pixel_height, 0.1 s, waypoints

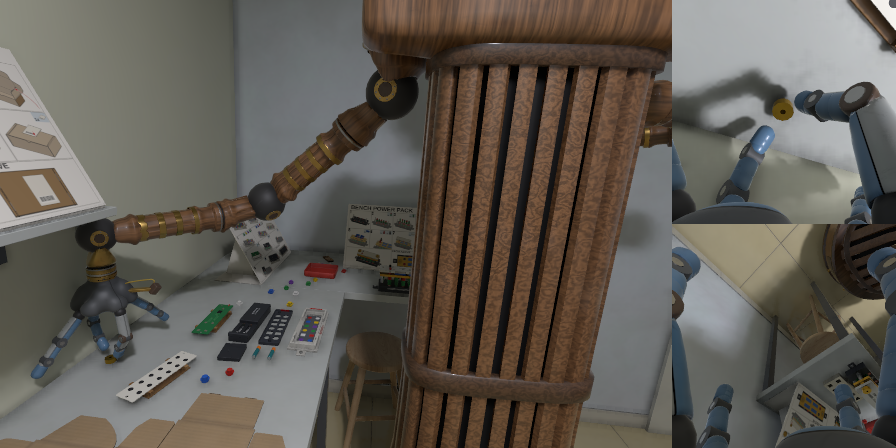R 749 265 1225, 0 100 0, -100 0 9, 195, tips 0 -110 179, 109 0 179, 0 109 179, -109 0 179. L -526 511 788, 1 100 0, 87 -1 -50, 38, tips 0 28 179, 146 0 158, 0 -29 179, -146 0 158. Base. Camera 553, 1 23 97, 100 -4 0

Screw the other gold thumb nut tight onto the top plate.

R547226287500500500500r500500500 L110345043500500501501t500499500i500500500m500500500r500500500 B501500500
